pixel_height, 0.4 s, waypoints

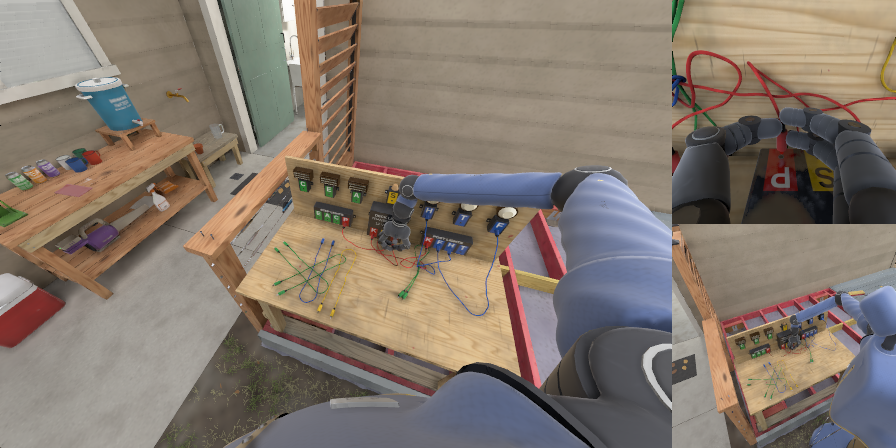R 261 847 660, 1 100 6, -93 -1 37, 0, tips 0 -14 159, 15 4 160, -15 13 161. Camera 911, 0 72 69, 100 0 0

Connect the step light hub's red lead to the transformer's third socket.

R391245065t500506497i500495496m500493496
